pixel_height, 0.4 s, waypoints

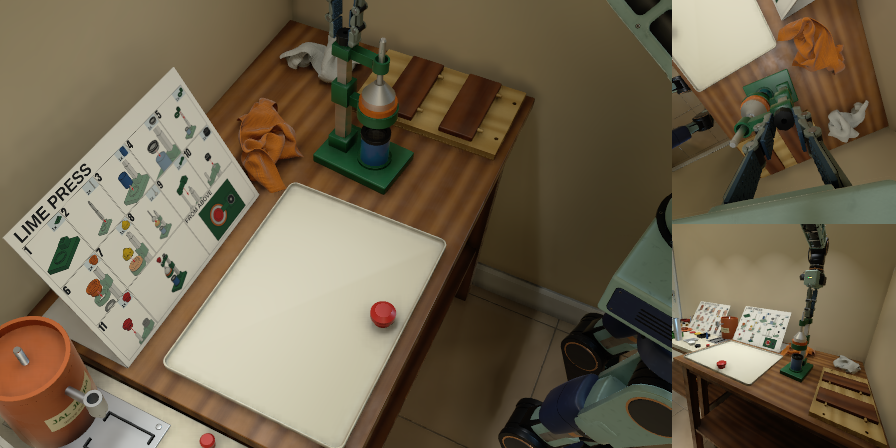R 23 796 1065, 0 100 0, -78 0 63, 29. Base. Camera 1100, 1 78 62, 100 -1 0

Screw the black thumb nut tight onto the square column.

R344029301500596500494
